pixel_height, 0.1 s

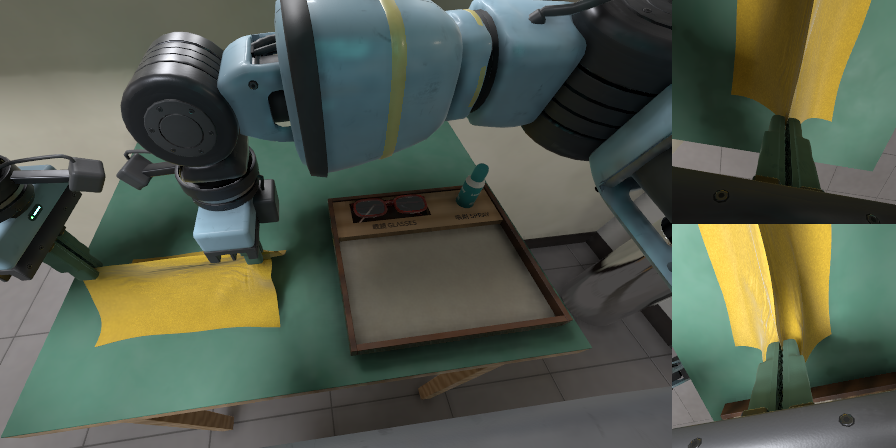R -107 319 196, -1 100 0, -13 0 99, 2. L -314 319 174, 0 100 0, 10 0 -99, 2. Base. Head -7 53. Camera 409, 0 80 61, 100 0 0

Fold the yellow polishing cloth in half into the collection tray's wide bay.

R246235125500500500498 L064252125500500500499 B500500500 E500500
